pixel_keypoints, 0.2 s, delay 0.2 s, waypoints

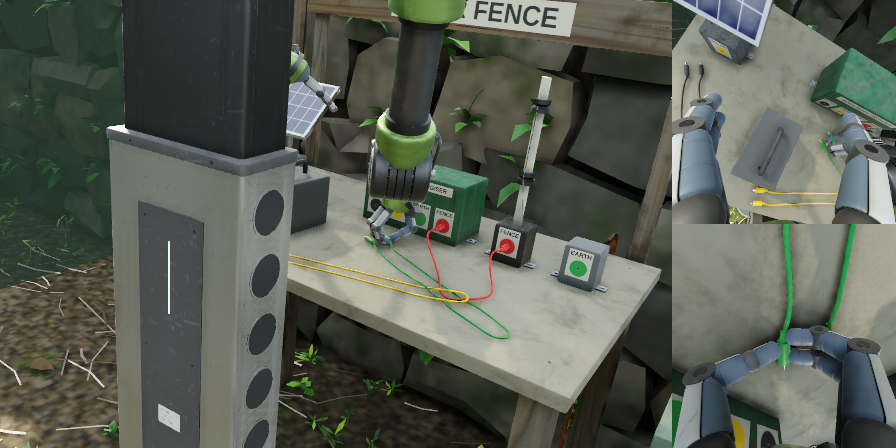R 121 45 1501, -28 90 34, -87 -8 -49, 5, tips 0 -12 126, 12 10 130, -12 11 130. L -80 -281 1517, 23 62 75, 95 3 -31, 126, tips 0 75 145, 12 -74 147, -12 -74 147. Base. Camera 552, 9 -93 -35

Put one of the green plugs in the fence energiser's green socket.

R568444490556514491548512495t500508496i500493497m500493496 L452264500495323500438326500 B500500500
